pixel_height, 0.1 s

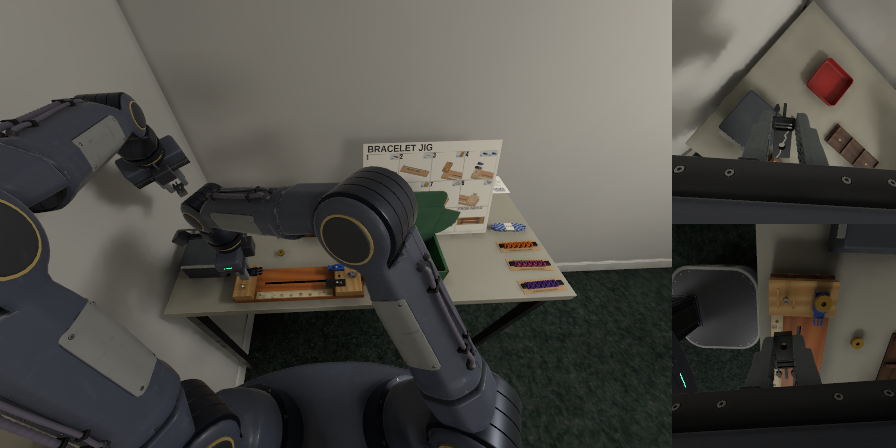R -222 554 314, 1 100 -1, -17 1 99, 17. L -379 404 463, -14 92 37, 77 -14 63, 23. Base. Head -3 50. Camera 689, 0 77 64, 100 0 0

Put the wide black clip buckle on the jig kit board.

R238276102501513501483 L175183285500500500477
